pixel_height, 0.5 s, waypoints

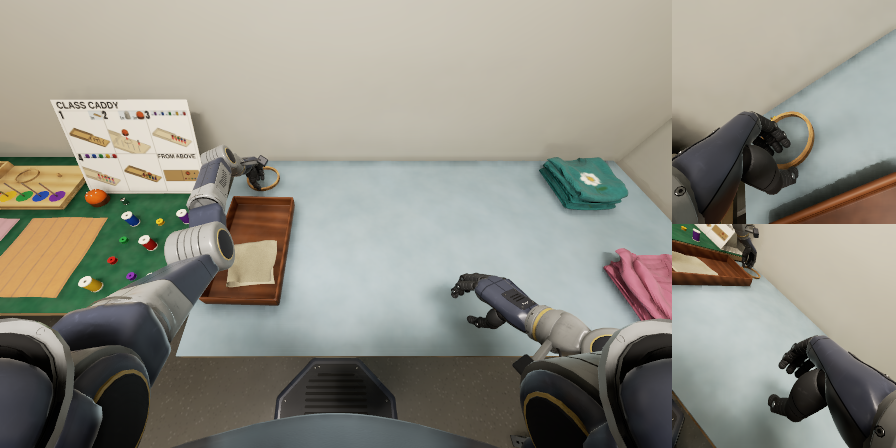R 279 538 160, -16 98 13, -35 -17 92, 41, tips 15 19 124, 21 74 125, 4 75 125, -12 75 122, -28 77 109. L -275 643 632, 10 99 3, 1 3 -100, 30, tips 15 -24 124, 21 -70 126, 4 -69 125, -12 -70 122, -28 -72 109. Base. Head 0 55. Camera 691, 0 82 57, 100 0 0

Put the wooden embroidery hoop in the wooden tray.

R464305153500500500501t500499500i499501500m501500500r500500500l500500500 L261186018500500500499t500499500i500500499m500500499l500500501 B500500500
